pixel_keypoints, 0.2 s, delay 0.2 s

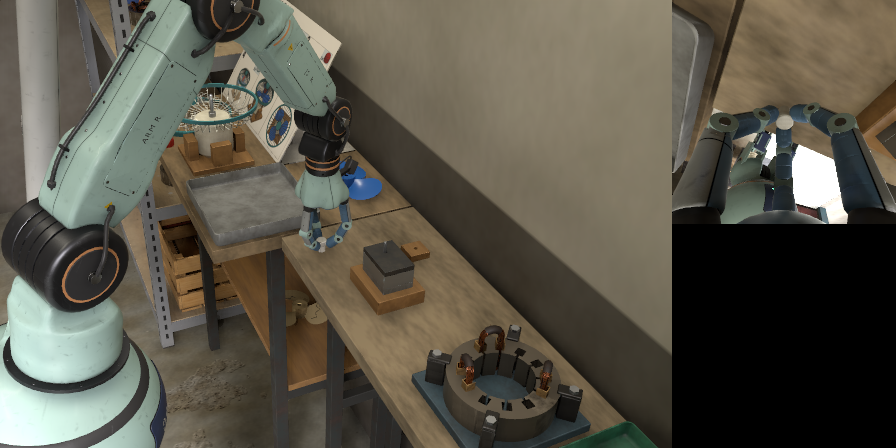R -27 29 1362, -3 83 55, 41 51 -75, 14, tips 0 -15 146, 14 8 146, -13 7 146. Base. Camera 1659, 2 -83 -55

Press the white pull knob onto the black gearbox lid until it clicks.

R485423491482504488486512496t500507496i490494494m511494494
